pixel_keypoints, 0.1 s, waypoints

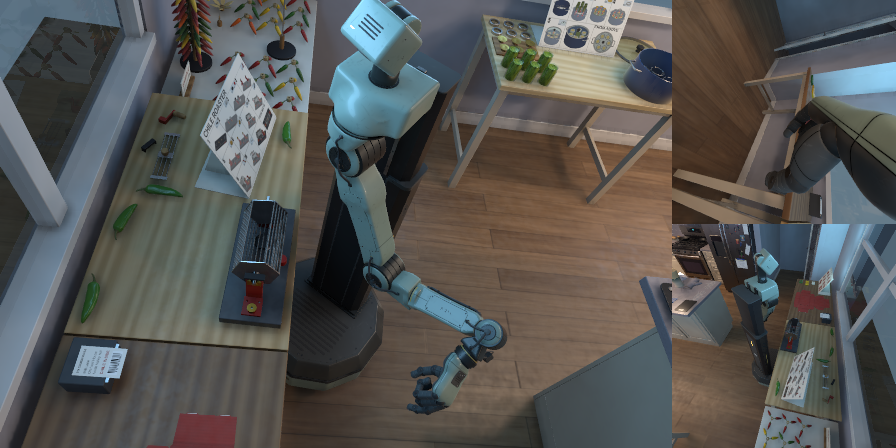R 214 453 1308, -74 28 61, -20 78 -60, 46, tips 19 12 148, 20 101 150, 8 52 90, -14 49 80. Base. Camera 1352, 15 -56 -81

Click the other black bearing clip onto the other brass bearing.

R583751445548736456542775447t501500501i500501500m500500500r500500500 B500500500
